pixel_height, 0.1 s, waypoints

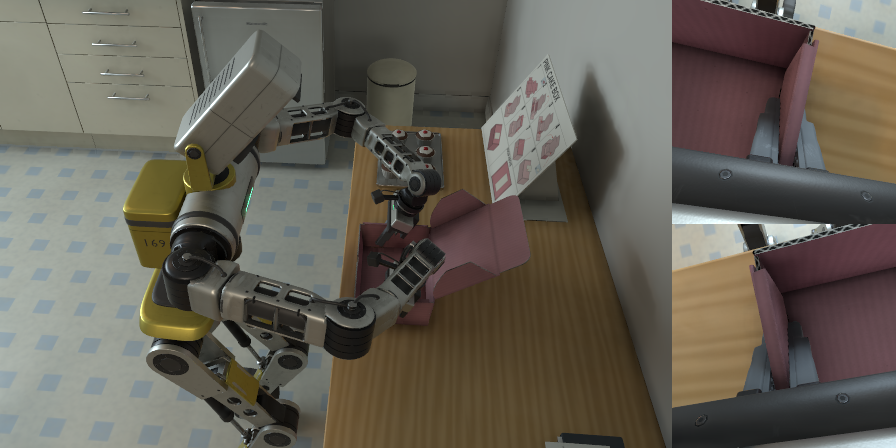R 84 1109 896, -44 90 3, 8 0 100, 9. L 104 1109 1135, -44 90 4, 8 0 100, 9. Base. Camera 1140, -1 68 73, 100 1 0

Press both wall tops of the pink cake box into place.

R375317013501500507514 L379243012501499507514 B500500500
